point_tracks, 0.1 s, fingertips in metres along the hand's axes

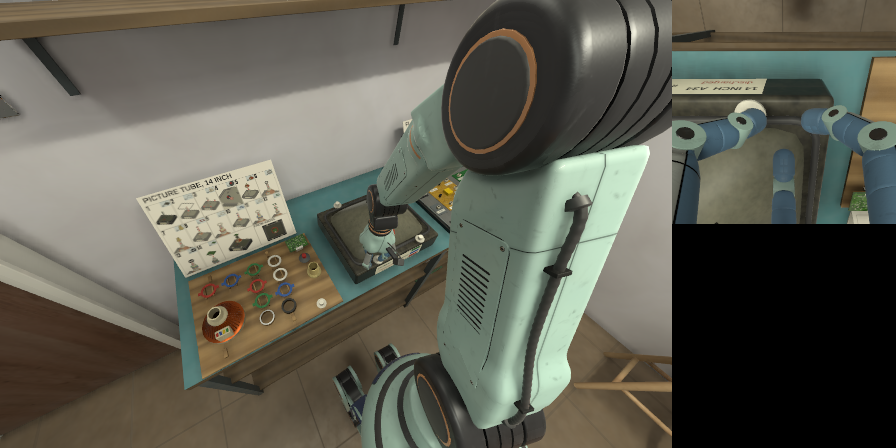R 113 104 689, 1 63 78, -100 -2 3, 31, tips 0 -24 146, 20 12 146, -21 12 146. Base. Camera 739, 0 -63 -77
0: (377.2, 233.7, 0.596)
1: (380.1, 257.1, 0.688)
2: (363.4, 256.6, 0.690)
3 thumb: (0.000, -0.024, 0.146)
4 index: (0.020, 0.012, 0.146)
5 middle: (-0.021, 0.012, 0.146)
base: (0.000, 0.000, 0.000)

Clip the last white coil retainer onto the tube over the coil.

0: (360.6, 244.9, 0.587)
1: (365.5, 267.2, 0.680)
2: (348.6, 266.6, 0.681)
